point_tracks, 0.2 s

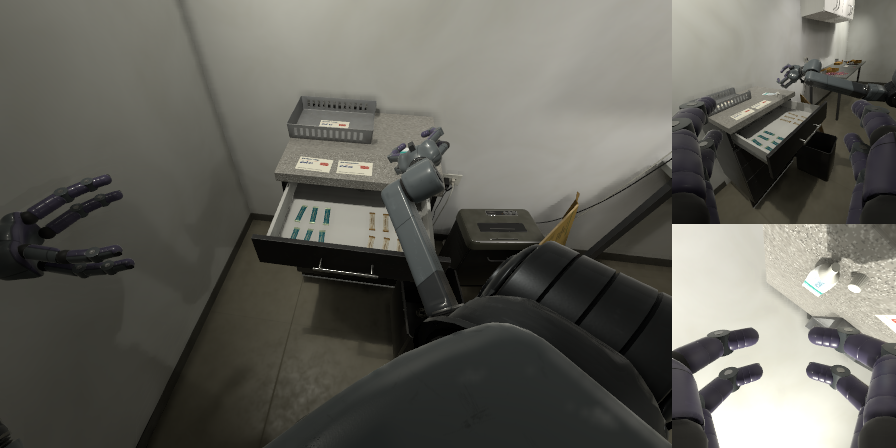R 251 -244 857, 18 -55 82, -81 39 44, 50, tips 22 -35 159, 22 34 159, -22 34 159, -22 -34 159. L -412 -6 506, 87 -33 38, 49 73 -48, 151, tips 22 88 176, 22 -88 176, -22 -88 176, -22 88 176. Camera 761, 0 -66 -75
0: (418.2, 158.3, 0.759)
1: (426.2, 138.7, 0.841)
2: (405.1, 150.2, 0.872)
3: (0.022, -0.035, 0.159)
4: (0.022, 0.034, 0.159)
5: (-0.022, 0.034, 0.159)
6: (-0.022, -0.034, 0.159)
10: (27.1, 243.0, 0.461)
11: (116.2, 256.8, 0.466)
12: (107.0, 188.6, 0.547)
13: (0.022, 0.088, 0.176)
14: (0.022, -0.088, 0.176)
15: (-0.022, -0.088, 0.176)
16: (-0.022, 0.088, 0.176)

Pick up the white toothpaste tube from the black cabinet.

0: (417.2, 151.1, 0.776)
1: (424.6, 143.5, 0.878)
2: (402.3, 150.1, 0.896)
4: (0.022, 0.035, 0.158)
5: (-0.022, 0.035, 0.158)
6: (-0.022, -0.035, 0.158)
10: (27.2, 242.9, 0.461)
11: (116.3, 256.8, 0.466)
12: (107.1, 188.5, 0.547)
